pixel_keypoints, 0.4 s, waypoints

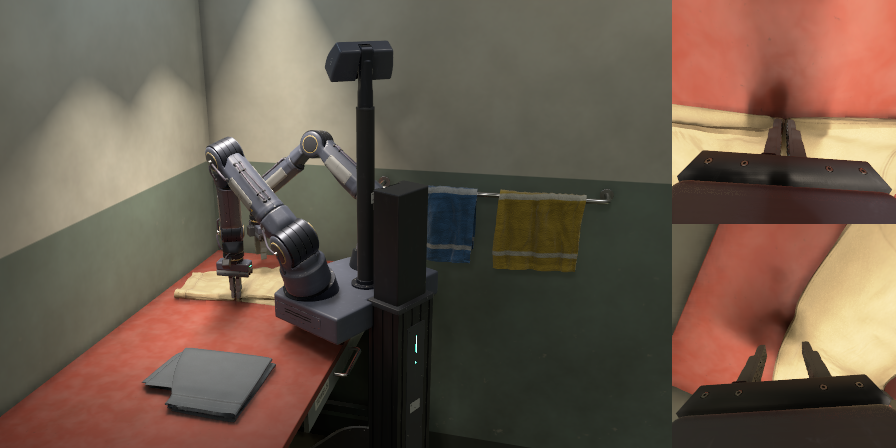R -279 110 2444, 2 95 32, 43 28 -86, 50. L -337 237 2217, 2 95 32, -98 -5 21, 7. Base. Camera 1768, -2 -95 -32

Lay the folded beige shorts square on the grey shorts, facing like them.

R425499510419541507434548512 L398554500395602500405603500 B500500500
